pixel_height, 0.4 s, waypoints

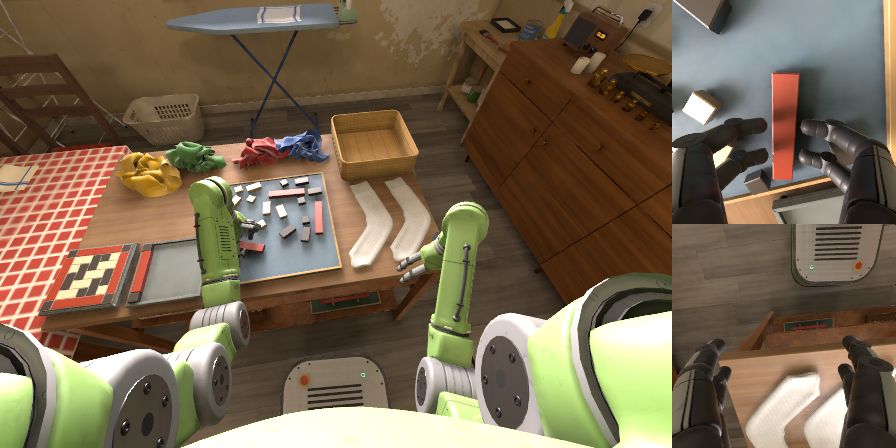R 260 674 277, 0 100 0, -100 0 -8, 126, tips 18 -74 147, 18 74 147, -18 74 147, -18 -74 147. L -301 721 392, 0 100 0, -17 0 -99, 32, tips 18 24 130, 18 -25 131, -18 -24 131, -18 25 131. Base. Camera 745, 0 84 55, 100 0 0

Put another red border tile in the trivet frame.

R426271071500500500500 L243245016500500500489t500495500i500506500m500506500r500493500 B500500500
